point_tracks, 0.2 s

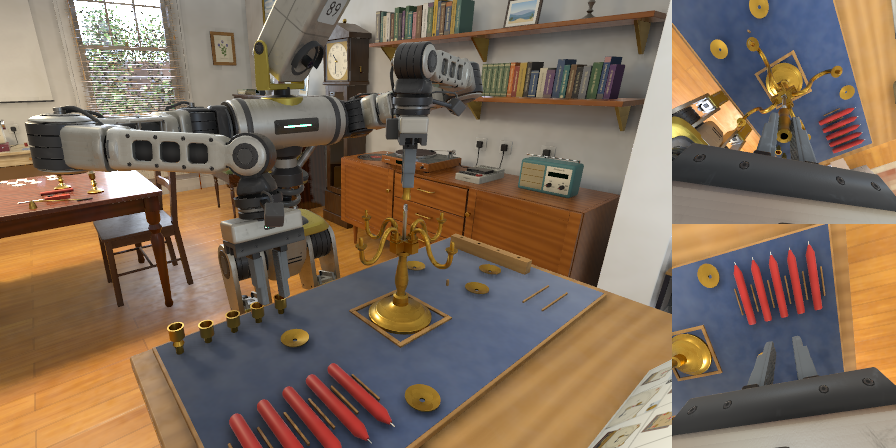R -96 104 591, 11 97 21, -80 21 -56, 25. L 137 -85 740, 0 94 35, -9 35 -93, 17. Base. Camera 1316, -1 -94 -35
0: (260.2, 214.7, 0.566)
1: (284.9, 286.6, 0.604)
2: (259.0, 295.7, 0.578)
10: (410.4, 114.2, 0.698)
11: (407.2, 181.3, 0.723)
12: (405.6, 176.7, 0.757)
base: (0.000, 0.000, 0.000)

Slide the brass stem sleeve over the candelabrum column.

0: (260.1, 214.7, 0.566)
1: (284.9, 286.6, 0.604)
2: (258.9, 295.8, 0.578)
10: (410.1, 119.0, 0.701)
11: (406.6, 184.6, 0.733)
12: (405.7, 182.0, 0.752)
